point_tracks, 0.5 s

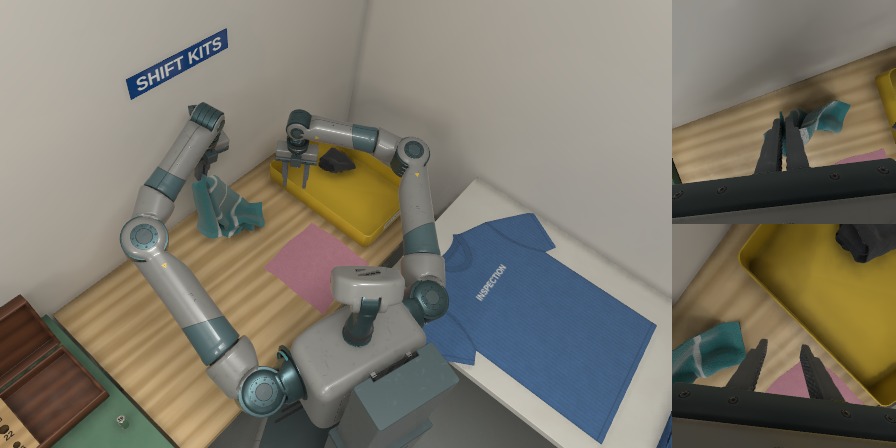R -137 -137 1725, -12 59 80, 99 12 6, 52. L -395 -144 1514, -28 45 85, 77 -42 48, 6. Base. Camera 2253, 11 -59 -80
0: (295.8, 156.7, 1.629)
1: (282.9, 180.4, 1.723)
2: (304.6, 183.0, 1.727)
10: (202.6, 150.4, 1.412)
11: (203.8, 172.1, 1.520)
12: (195.8, 175.5, 1.507)
base: (0.000, 0.000, 0.000)

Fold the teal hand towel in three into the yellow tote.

0: (267.0, 167.0, 1.613)
1: (254.9, 189.8, 1.706)
2: (277.0, 189.8, 1.719)
10: (179.9, 183.0, 1.362)
11: (187.5, 202.9, 1.472)
12: (179.0, 207.3, 1.461)
